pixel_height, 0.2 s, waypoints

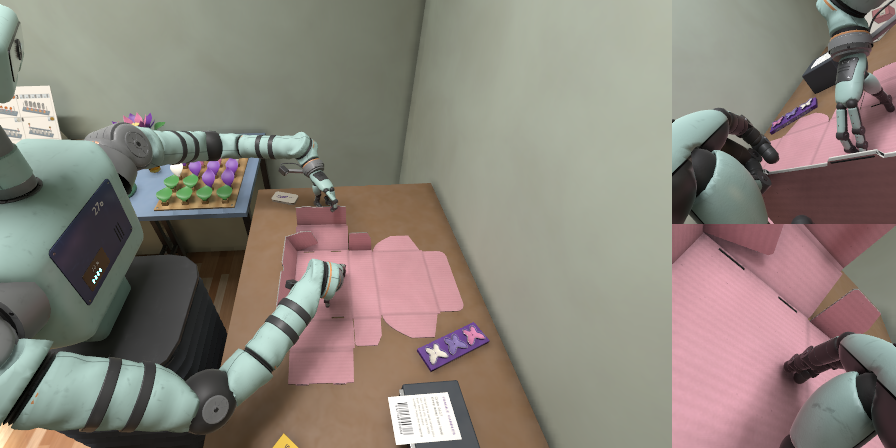R -15 712 512, 3 100 3, 32 -3 95, 81, tips 13 -10 102, 18 89 104, 3 90 105. L -36 604 705, 10 91 -39, -64 36 68, 30, tips 13 -10 91, 13 -69 91, 5 -37 62. Base. Camera 725, -1 68 73, 100 1 0

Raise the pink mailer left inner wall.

R334287025500501501500t504504501i500500500m500496502 L327200137499496503501t501500500i500500501m500500500 B500500500
